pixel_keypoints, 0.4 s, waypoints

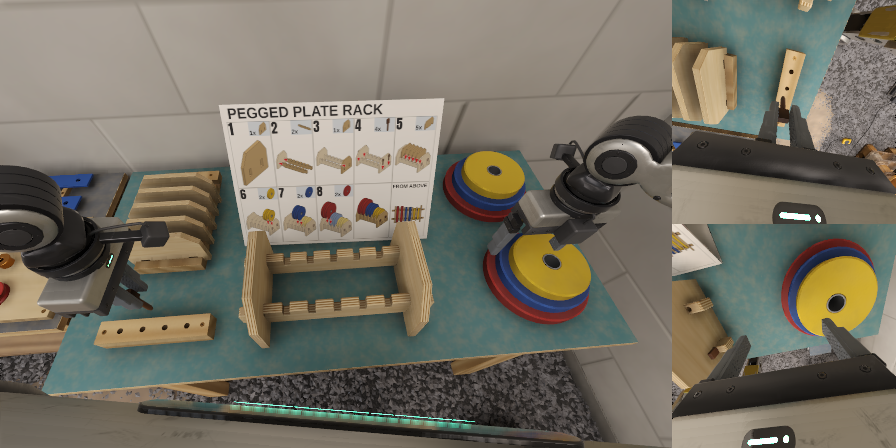R 324 35 501, 0 56 83, 100 -6 4, 100. L -298 104 435, -5 56 83, 7 83 -56, 16. Base. Head 4 56. Camera 593, 0 -56 -83

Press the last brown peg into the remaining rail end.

R735464500 L341468381374560419377540401 B500500500 E500499
